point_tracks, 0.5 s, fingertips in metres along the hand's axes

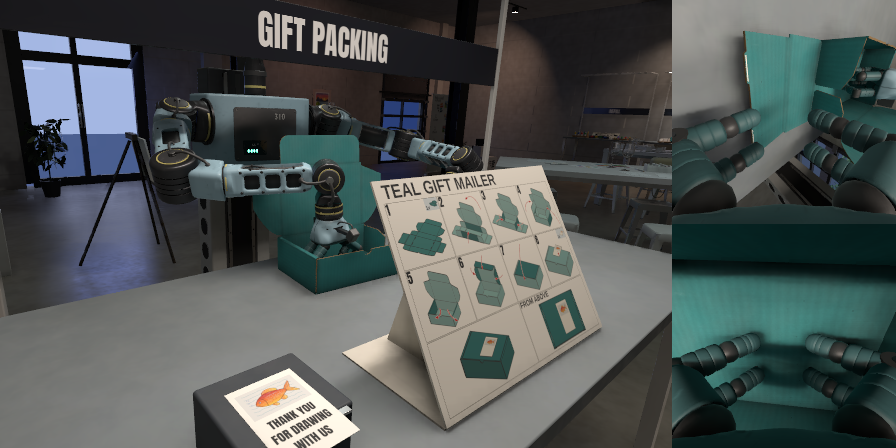R -8 111 933, 4 95 31, -80 22 -56, 36, tips 19 -27 112, 19 25 110, -19 25 110, -19 -27 111. L 228 10 1087, -57 80 -20, -57 -55 -61, 38, tips 19 27 112, 19 -27 112, -19 -27 111, -19 27 111. Base. Camera 349, 3 -97 -26
0: (328.7, 221.9, 0.896)
1: (341.3, 269.5, 0.949)
2: (320.9, 276.8, 0.917)
3 thumb: (0.019, -0.027, 0.112)
4 index: (0.019, 0.025, 0.110)
5 middle: (-0.019, 0.025, 0.110)
6 ring: (-0.019, -0.027, 0.111)
10: (446.5, 190.5, 1.111)
11: (417.7, 220.5, 1.069)
12: (427.6, 232.8, 1.105)
13 thumb: (0.019, 0.027, 0.112)
14 index: (0.019, -0.027, 0.112)
15 middle: (-0.019, -0.027, 0.111)
16 ring: (-0.019, 0.027, 0.111)
base: (0.000, 0.000, 0.000)

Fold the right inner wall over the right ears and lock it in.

0: (328.6, 224.9, 0.897)
1: (342.5, 271.5, 0.953)
2: (320.2, 279.9, 0.919)
4 index: (0.019, 0.031, 0.115)
5 middle: (-0.019, 0.031, 0.115)
10: (446.8, 195.0, 1.110)
11: (418.2, 226.5, 1.072)
12: (428.7, 238.0, 1.108)
13 thumb: (0.019, 0.027, 0.111)
14 index: (0.019, -0.028, 0.112)
15 middle: (-0.019, -0.028, 0.111)
